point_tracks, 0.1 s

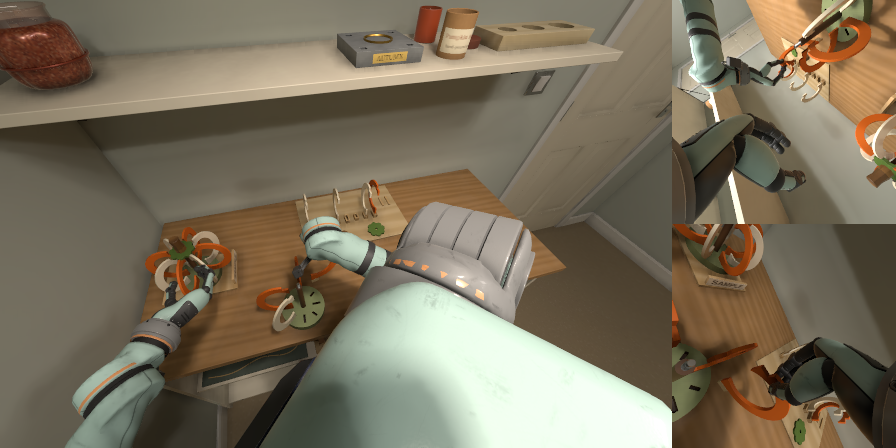R -56 78 680, 17 59 79, -53 -62 58, 1, tips 13 31 104, 17 45 105, 4 44 105. L -293 109 493, -55 -44 71, -82 42 -38, 35, tips 12 -15 104, 18 -63 105, 3 -63 105. Base. Head -57 49. Camera 750, 0 -65 -76
0: (302.3, 226.5, 0.585)
1: (316.5, 254.5, 0.674)
2: (312.7, 249.1, 0.687)
3: (0.013, 0.031, 0.104)
4: (0.017, 0.045, 0.105)
5: (0.004, 0.044, 0.105)
10: (196.3, 322.1, 0.408)
11: (171.4, 285.7, 0.483)
12: (200.9, 271.5, 0.504)
13: (0.012, -0.015, 0.104)
14: (0.018, -0.063, 0.105)
15: (0.003, -0.063, 0.105)
base: (0.000, 0.000, 0.000)
head: (-0.994, 0.855)

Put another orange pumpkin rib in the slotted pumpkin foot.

0: (302.2, 241.2, 0.561)
1: (317.4, 269.6, 0.647)
2: (314.8, 263.6, 0.659)
3: (0.012, 0.041, 0.101)
4: (0.017, 0.039, 0.102)
5: (0.004, 0.039, 0.103)
10: (196.0, 322.4, 0.408)
11: (171.1, 285.9, 0.482)
12: (200.8, 271.7, 0.503)
